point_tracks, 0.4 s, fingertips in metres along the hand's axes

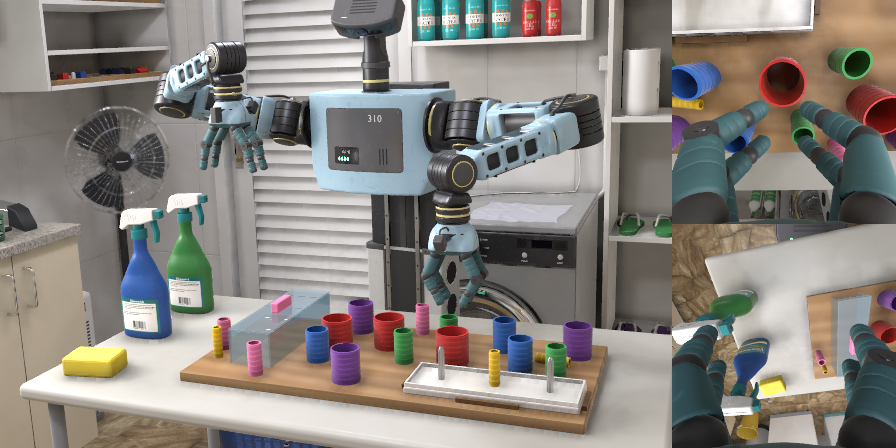R -218 -127 1810, 4 98 21, 85 8 -53, 112, tips 19 -66 131, 19 66 131, -19 66 131, -19 -66 131. L 211 127 1520, 5 98 19, -91 -4 42, 26, tips 19 21 131, 19 -21 131, -19 -21 131, -19 21 131. Base. Camera 1414, -4 -98 -21
0: (228.1, 105.8, 1.785)
1: (208.1, 161.7, 1.845)
2: (256.9, 164.2, 1.776)
3 thumb: (0.019, -0.066, 0.131)
4 index: (0.019, 0.066, 0.131)
5 middle: (-0.019, 0.066, 0.131)
6 ring: (-0.019, -0.066, 0.131)
10: (452.4, 228.4, 1.497)
11: (441.3, 293.7, 1.529)
12: (466.6, 295.6, 1.510)
13 thumb: (0.019, 0.021, 0.131)
14 index: (0.019, -0.021, 0.131)
15 middle: (-0.019, -0.021, 0.131)
16 ring: (-0.019, 0.021, 0.131)
base: (0.000, 0.000, 0.000)

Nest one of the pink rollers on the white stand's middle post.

0: (228.1, 105.8, 1.785)
1: (208.0, 161.7, 1.845)
2: (256.9, 164.2, 1.776)
10: (424.7, 222.0, 1.602)
11: (414.1, 283.1, 1.635)
12: (438.1, 284.5, 1.619)
13 thumb: (0.019, 0.022, 0.131)
